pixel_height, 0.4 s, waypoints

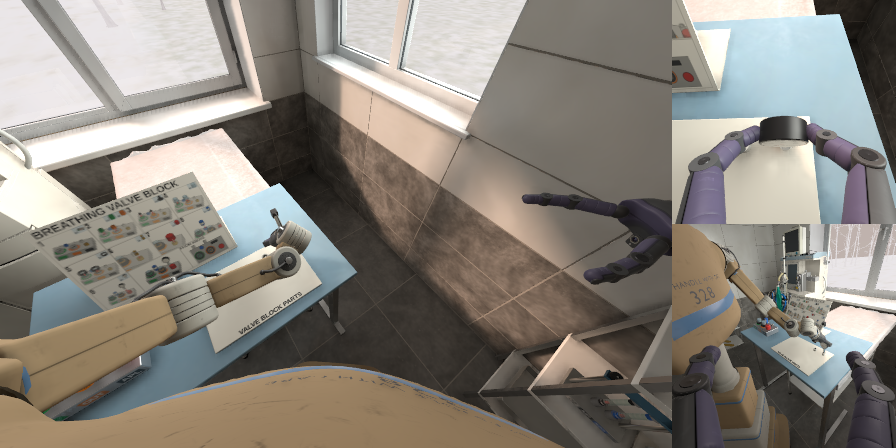R 321 258 191, -98 19 6, 8 12 99, 126, tips 0 -74 146, 0 74 147. L -198 627 446, -40 73 55, 81 0 59, 42, tips 0 29 145, 0 -30 146. Base. Camera 727, 0 78 62, 100 0 0

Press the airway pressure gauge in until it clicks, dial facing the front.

R560230469500500500500 L263233127500499500485t500473489i500540482 B500500500
